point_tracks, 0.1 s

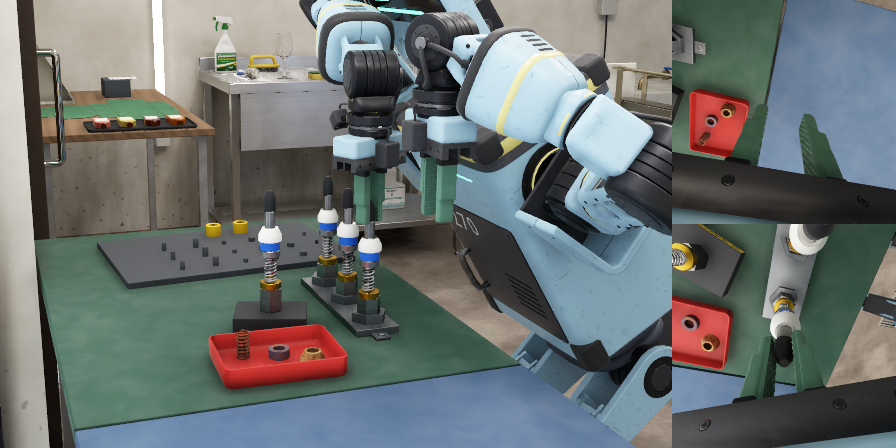R 50 -15 1439, 0 97 26, 70 -18 69, 17. L 128 -19 1215, -1 97 25, 34 24 -91, 32. Base. Camera 531, 1 -97 -25
0: (369.2, 133.6, 1.408)
1: (359.8, 215.2, 1.426)
2: (376.5, 211.0, 1.452)
10: (439.2, 113.0, 1.185)
11: (445.2, 212.4, 1.191)
12: (427.4, 203.3, 1.239)
base: (0.000, 0.000, 0.000)

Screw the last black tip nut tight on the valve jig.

0: (369.6, 132.4, 1.409)
1: (363.4, 213.1, 1.431)
2: (372.6, 211.0, 1.445)
10: (439.4, 112.6, 1.185)
11: (445.3, 212.0, 1.191)
12: (427.5, 202.8, 1.239)
